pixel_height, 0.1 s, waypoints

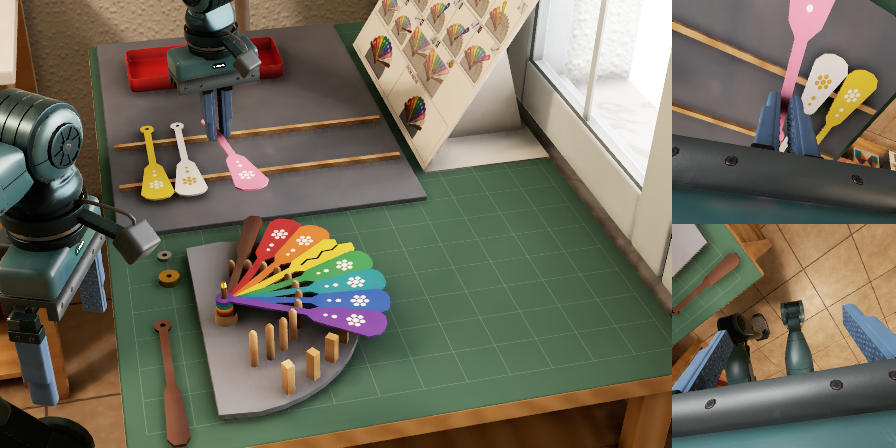R -228 611 685, 0 100 0, -15 0 -99, 110. L -158 723 1247, 0 100 0, -91 0 -41, 9. Base. Camera 808, 0 58 82, 100 0 0

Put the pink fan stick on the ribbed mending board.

R069342196 L213113079500511500491 B500500500
